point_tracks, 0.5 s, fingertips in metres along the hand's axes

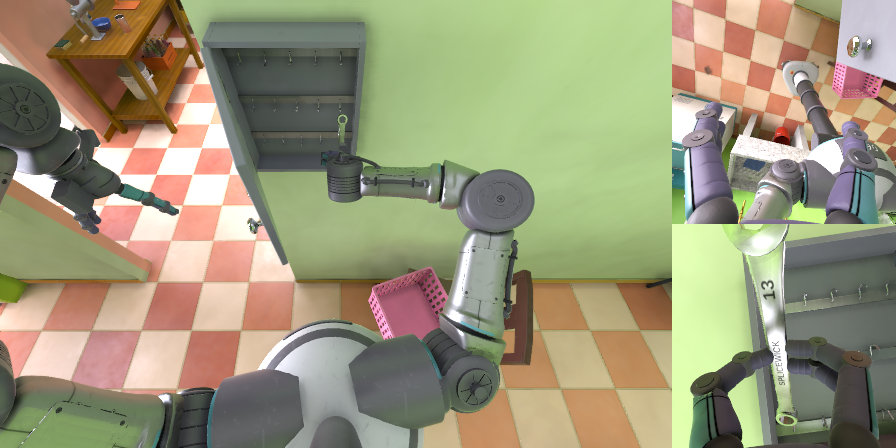R 6 -152 605, -5 -46 89, -100 -1 -7, 8, tips 0 -13 86, 8 6 84, -8 6 84. L -272 -10 361, 0 49 87, 98 -19 10, 83, tips 0 50 96, 8 -49 97, -8 -49 97. Camera 1925, 0 -49 -87
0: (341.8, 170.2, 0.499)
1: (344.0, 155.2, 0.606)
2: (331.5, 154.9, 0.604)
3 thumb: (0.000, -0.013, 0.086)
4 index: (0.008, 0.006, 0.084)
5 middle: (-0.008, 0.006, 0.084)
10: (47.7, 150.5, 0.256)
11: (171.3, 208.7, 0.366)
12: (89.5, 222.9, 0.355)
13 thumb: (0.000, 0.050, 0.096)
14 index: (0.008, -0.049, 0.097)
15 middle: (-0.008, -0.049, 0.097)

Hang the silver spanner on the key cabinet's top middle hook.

0: (305.9, 149.0, 0.473)
1: (310.8, 127.7, 0.570)
2: (301.3, 128.2, 0.569)
3 thumb: (0.000, -0.007, 0.082)
4 index: (0.008, 0.002, 0.082)
5 middle: (-0.008, 0.003, 0.083)
10: (47.7, 150.4, 0.256)
11: (171.5, 208.7, 0.366)
12: (89.6, 222.9, 0.355)
